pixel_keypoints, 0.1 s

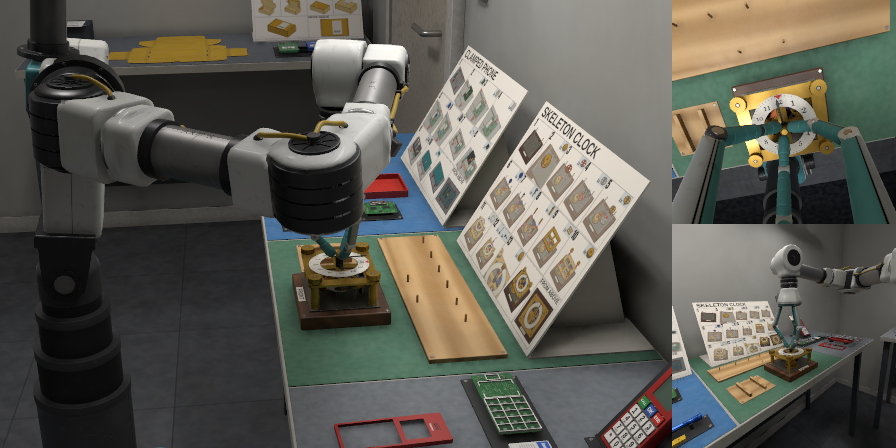R 6 40 1432, 1 92 38, -57 32 -76, 10, tips 0 -10 200, 10 6 199, -11 6 200. Camera 683, -1 -92 -38

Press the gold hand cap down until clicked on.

R502427499509530500496540498t500499500i502501499m498501499
